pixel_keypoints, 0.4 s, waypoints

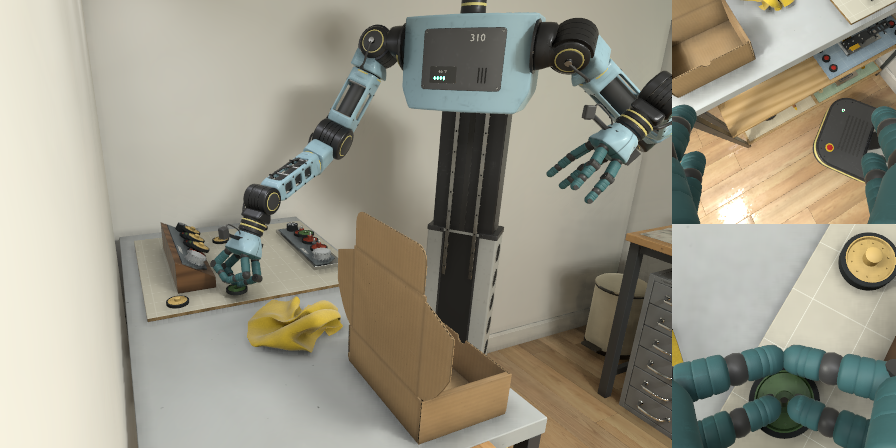R -245 148 1109, -32 94 -14, -82 -20 55, 0, tips 19 -7 108, 19 7 108, -19 10 110, -19 -10 110. L 457 -79 934, -66 71 26, 9 -27 96, 112, tips 19 66 131, 19 -66 131, -19 -66 131, -19 66 131. Base. Camera 1374, 2 -95 -31

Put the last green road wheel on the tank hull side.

R434489561423558560417556558t500500500i500499499m500497498r500503498 L782369501720429501746448501 B500500500
